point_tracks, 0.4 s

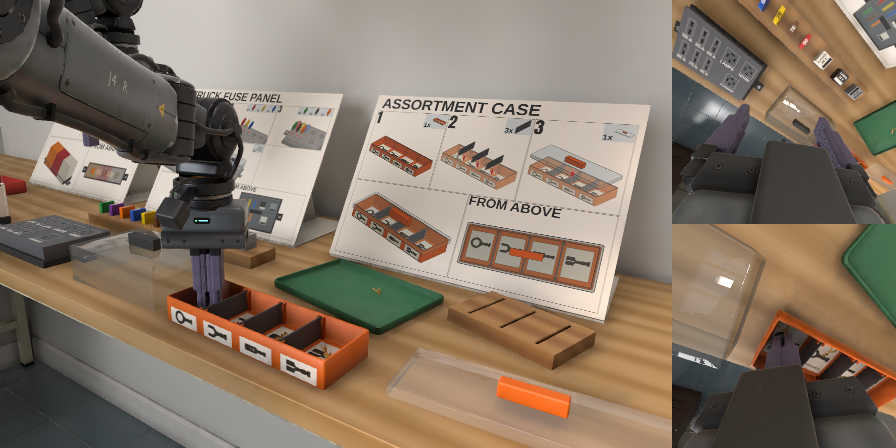R -157 93 616, -2 96 27, 100 0 7, 4. L -326 -130 761, -2 96 27, 100 5 -8, 94. Base. Camera 281, 2 -96 -27
0: (204.4, 203.7, 0.584)
1: (199.1, 297.6, 0.616)
2: (218.7, 297.5, 0.617)
10: (115.2, 55.9, 0.729)
11: (158.6, 139.4, 0.756)
12: (87.2, 136.9, 0.765)
base: (0.000, 0.000, 0.000)

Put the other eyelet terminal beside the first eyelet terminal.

0: (205.2, 203.8, 0.584)
1: (193.6, 297.7, 0.615)
2: (225.5, 297.5, 0.618)
10: (115.1, 55.7, 0.728)
11: (158.6, 139.2, 0.756)
12: (87.3, 136.8, 0.766)
